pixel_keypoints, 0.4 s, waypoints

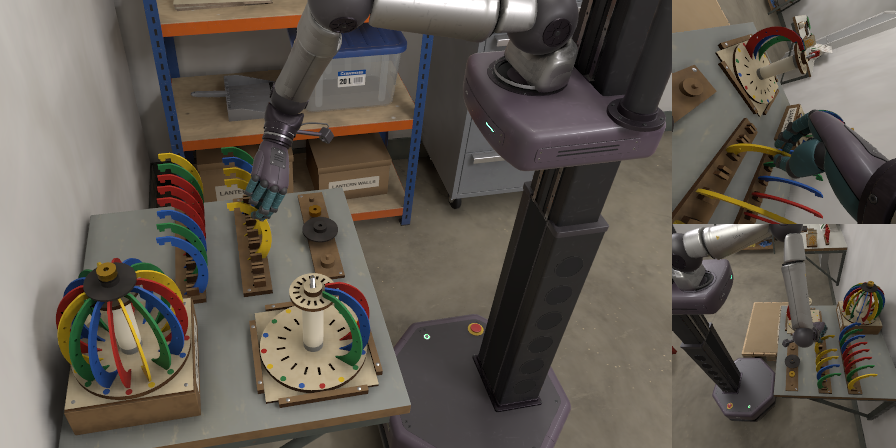R -155 -28 1281, -49 74 46, 23 61 -76, 7, tips 15 36 125, 24 59 126, 6 59 125, -10 40 66, -22 39 59. Base. Camera 991, 1 -74 -67

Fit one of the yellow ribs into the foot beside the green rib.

R448412502421477500421486504t500505499i500493499m500496499r500500500l500500500
